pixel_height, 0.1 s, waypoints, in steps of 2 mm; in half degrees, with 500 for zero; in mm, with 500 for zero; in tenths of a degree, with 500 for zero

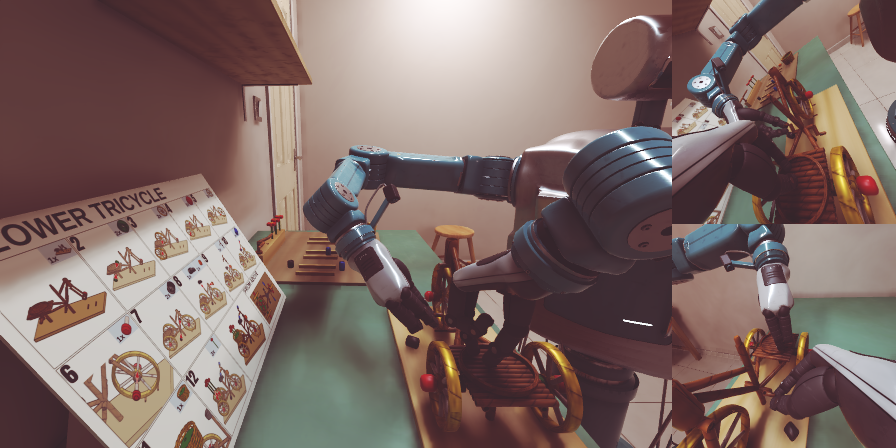R 132 246 406, 69 72 10, -4 17 -98, 0, tips 15 40 125, 16 54 126, 6 44 74. L 164 230 307, 0 100 0, 49 0 -87, 0, tips 14 -38 124, 16 -59 124, 6 -43 74. Base. Camera 1121, 0 25 97, 100 1 0

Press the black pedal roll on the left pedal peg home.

R426317437500500500500t502517494i503482493m500500497 L478362437501500500509t498506502i498491503m500500500 B500500500
